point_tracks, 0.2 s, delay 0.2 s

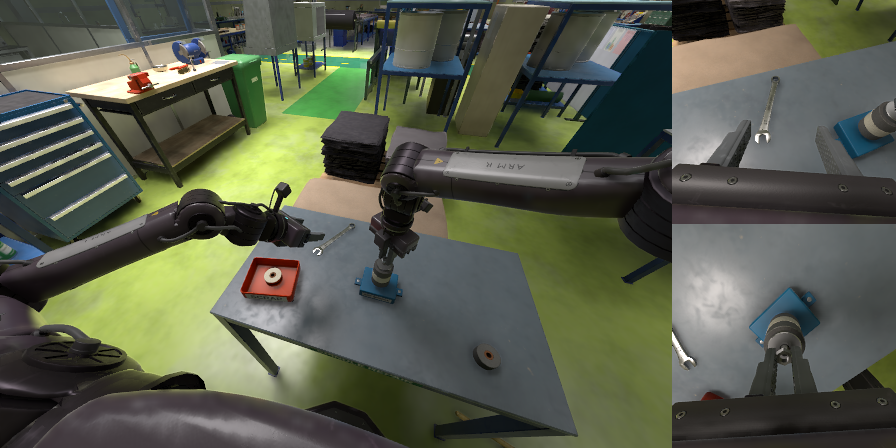R 133 88 593, 0 70 71, 58 58 -57, 15. L -72 14 615, 50 6 87, 75 47 -46, 72. Base. Camera 646, 0 -70 -72
0: (393.9, 224.9, 0.508)
1: (380.6, 252.0, 0.603)
2: (390.0, 260.9, 0.583)
10: (277.1, 226.0, 0.511)
11: (320.7, 236.2, 0.594)
12: (297.3, 220.2, 0.636)
base: (0.000, 0.000, 0.000)

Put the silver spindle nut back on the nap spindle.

0: (393.3, 227.3, 0.513)
1: (382.1, 255.5, 0.605)
2: (387.5, 260.6, 0.593)
10: (277.2, 226.0, 0.510)
11: (320.8, 236.2, 0.593)
12: (297.5, 220.2, 0.636)
